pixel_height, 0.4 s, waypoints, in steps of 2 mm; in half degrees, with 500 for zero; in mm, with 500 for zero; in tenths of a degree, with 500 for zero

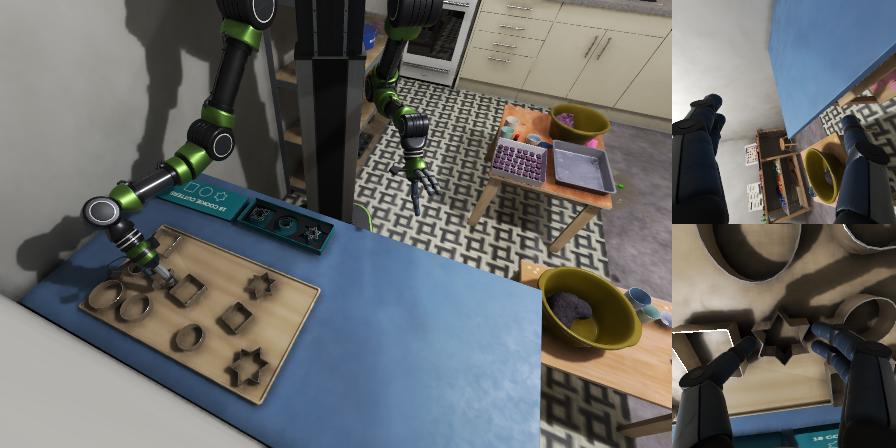R -486 780 450, 0 100 1, -85 0 53, 60, tips 0 -39 145, 12 38 146, -12 38 147. L 276 671 645, 17 32 -93, -6 95 31, 126, tips 0 75 145, 12 -74 147, -12 -74 147. Base. Camera 1612, 1 77 64, 100 -1 0

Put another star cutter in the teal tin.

R160275416500500500489t500506500i500494500m500494500 L424201470 B500500500
